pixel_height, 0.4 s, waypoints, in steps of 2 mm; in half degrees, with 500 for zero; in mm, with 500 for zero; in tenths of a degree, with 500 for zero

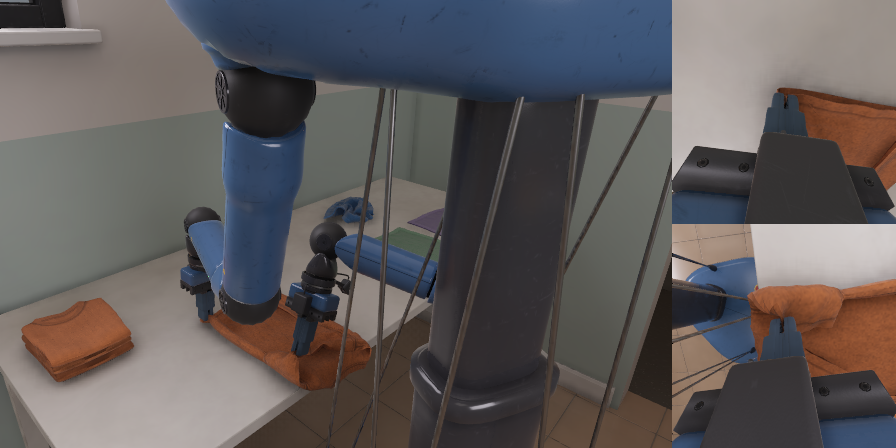R -59 623 805, -24 92 -30, -79 0 61, 3. L -291 655 968, -4 100 -6, 68 7 73, 3. Base. Camera 1484, 1 40 92, 100 -2 0

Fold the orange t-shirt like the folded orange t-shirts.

R307336435496492503497 L208307419495500505501 B500500500
